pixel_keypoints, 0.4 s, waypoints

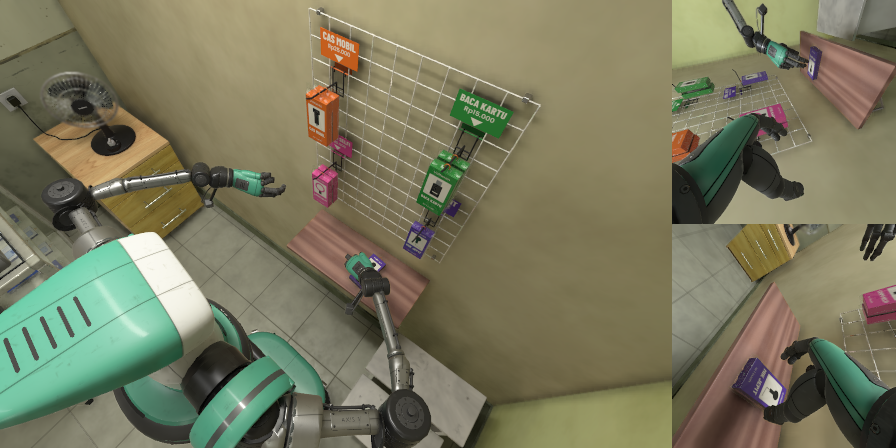R 87 162 1134, 31 21 93, -69 -62 37, 77, tips 15 1 125, 24 93 126, 7 93 125, -10 40 66, -21 39 59. L -213 -138 1100, 54 -31 78, -78 -53 33, 76, tips 15 -1 125, 23 -92 126, 6 -92 126, -10 -40 66, -21 -39 59. Base. Camera 1131, 1 -52 -85

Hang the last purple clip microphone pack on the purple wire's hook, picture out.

R520566559539587552517556554t500500500i500500500m500500500r500500500l500500500 L408449500424425501447448498t500500500i500500500m500499500r500500499l500500500 B500500500
